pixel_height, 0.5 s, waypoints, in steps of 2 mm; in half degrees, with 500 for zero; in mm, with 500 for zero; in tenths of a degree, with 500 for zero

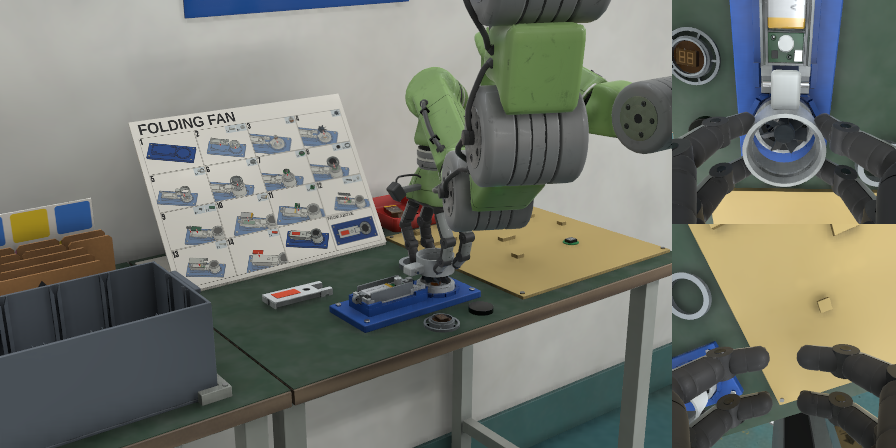R 258 422 1408, 0 100 0, 97 0 22, 17, tips 18 -17 130, 18 17 130, -18 17 130, -18 -17 130. L 143 481 1297, 0 100 0, -54 0 84, 42, tips 19 29 146, 18 -29 146, -18 -29 146, -18 29 146. Base. Camera 1327, -1 31 95, 100 3 0

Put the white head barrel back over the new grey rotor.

R497199452500500500501i500500500m500501500r500500500 L434263417500501500485t500484496i500525492m500524493r500475492 B500500500
